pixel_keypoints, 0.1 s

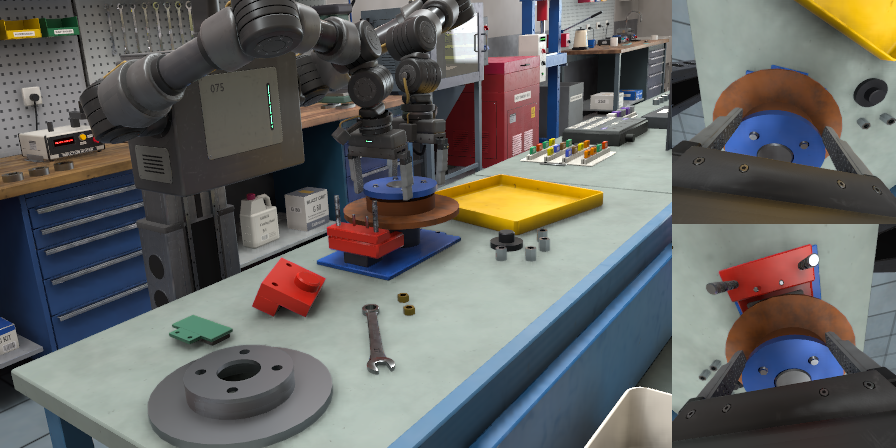R 93 -68 1331, 13 92 36, -76 -14 64, 110. L 170 -101 1416, 1 98 21, 76 13 -64, 110. Base. Camera 459, -7 -96 -29

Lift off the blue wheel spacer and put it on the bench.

R539346498572438501522429498 L578331495602420495553413493 B500500500
